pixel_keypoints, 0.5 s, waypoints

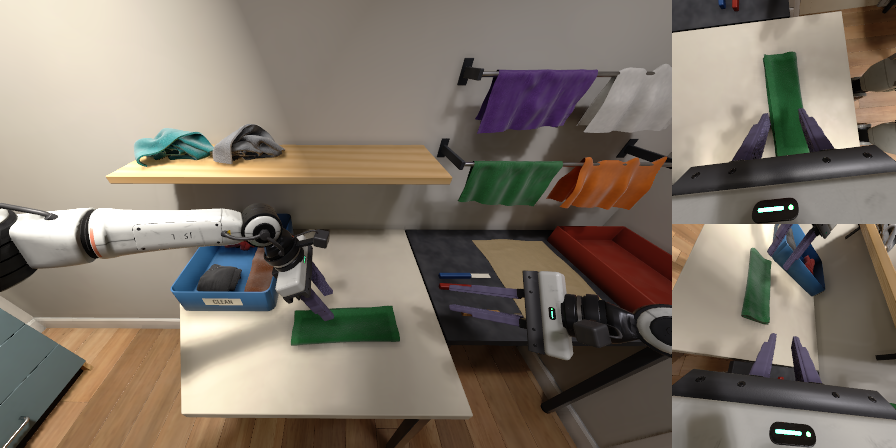R 261 159 481, -64 10 77, 9 -98 20, 29. L -21 185 527, 41 71 57, 5 61 -79, 54. Base. Head 0 38. Camera 575, 0 -79 -61

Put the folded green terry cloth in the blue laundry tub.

R731711394642654374655621325 L519599576548653559542613553 B500500500
